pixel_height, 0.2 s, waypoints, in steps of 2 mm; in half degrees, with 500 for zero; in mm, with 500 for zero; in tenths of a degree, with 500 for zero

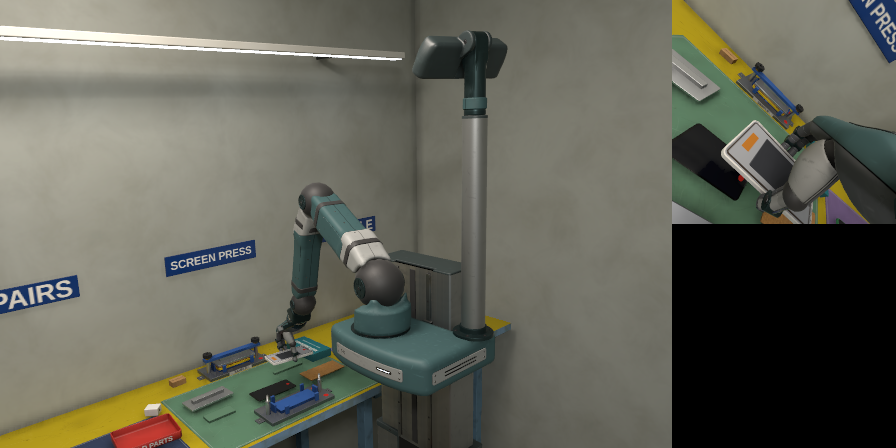R -188 753 1678, 6 100 6, -57 -2 82, 65, tips 15 5 124, 21 85 125, 4 85 125. Base. Camera 871, -1 19 98, 100 4 0

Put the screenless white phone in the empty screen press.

R288355059500498500485t500516499i500490499m500494499 B500500500
